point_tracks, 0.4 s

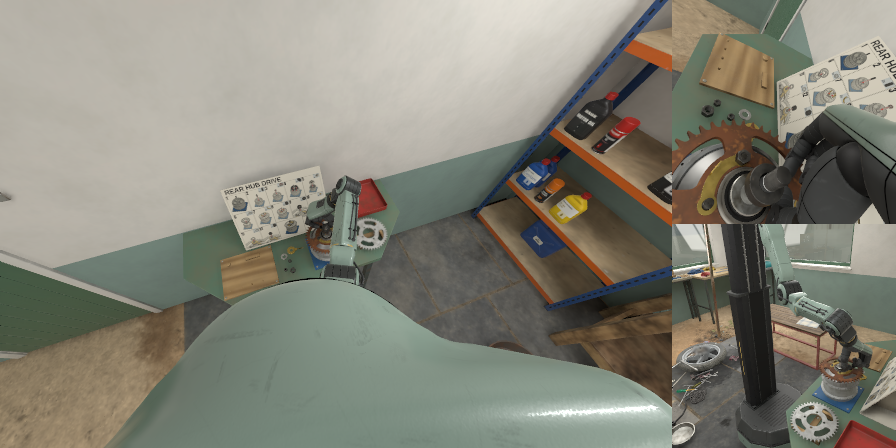R -63 12 1001, 8 54 84, -99 -5 13, 2, tips 22 41 129, 25 71 131, 8 52 89, -14 48 80. Base. Head -14 58. Camera 993, 0 -54 -84
0: (316.1, 209.2, 0.901)
1: (322.8, 225.8, 1.000)
2: (317.8, 225.6, 1.003)
3: (0.022, 0.041, 0.129)
4: (0.025, 0.071, 0.131)
5: (0.008, 0.052, 0.089)
6: (-0.014, 0.048, 0.080)
base: (0.000, 0.000, 0.000)
head: (-0.243, 1.006)

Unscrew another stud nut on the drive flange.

0: (315.8, 209.4, 0.900)
1: (322.4, 225.5, 1.001)
2: (317.7, 225.8, 1.002)
3: (0.022, 0.045, 0.127)
4: (0.025, 0.066, 0.128)
6: (-0.014, 0.048, 0.079)
